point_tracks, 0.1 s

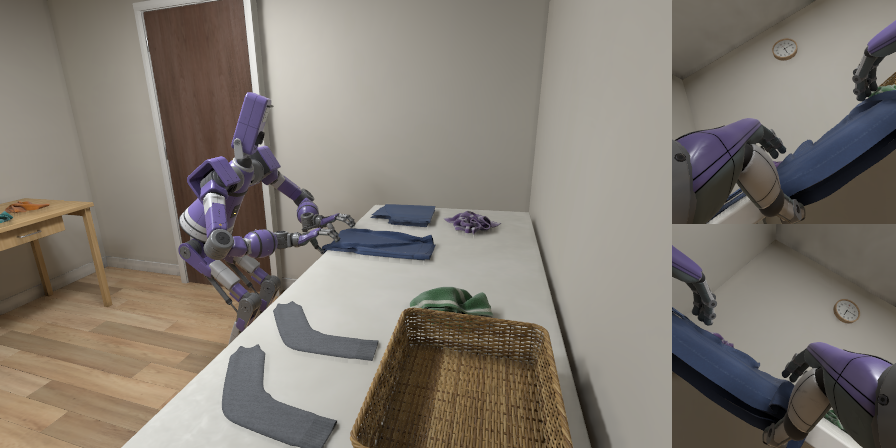R -18 94 1746, 83 56 0, 53 -77 -36, 73, tips 15 3 124, 21 90 126, 4 91 125, -13 91 122. L 49 36 1919, 75 63 -21, -47 72 51, 73, tips 15 -3 124, 21 -91 125, 4 -91 125, -13 -92 121. Base. Camera 1393, -5 -95 -30
0: (307.6, 229.2, 1.746)
1: (325.1, 253.0, 1.763)
2: (336.4, 236.8, 1.729)
3: (0.015, 0.003, 0.124)
4: (0.021, 0.090, 0.126)
5: (0.004, 0.091, 0.125)
6: (-0.013, 0.091, 0.122)
10: (326.5, 214.7, 1.944)
11: (340.8, 237.6, 1.943)
12: (350.3, 223.6, 1.896)
13: (0.015, -0.003, 0.124)
14: (0.021, -0.091, 0.125)
15: (0.004, -0.091, 0.125)
16: (-0.013, -0.092, 0.121)
base: (0.000, 0.000, 0.000)

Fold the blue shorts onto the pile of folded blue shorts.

0: (307.5, 226.5, 1.742)
1: (325.0, 250.4, 1.760)
2: (336.4, 234.1, 1.726)
6: (-0.013, 0.092, 0.122)
10: (326.4, 212.3, 1.940)
11: (340.7, 235.3, 1.939)
12: (350.2, 221.1, 1.892)
16: (-0.012, -0.091, 0.122)
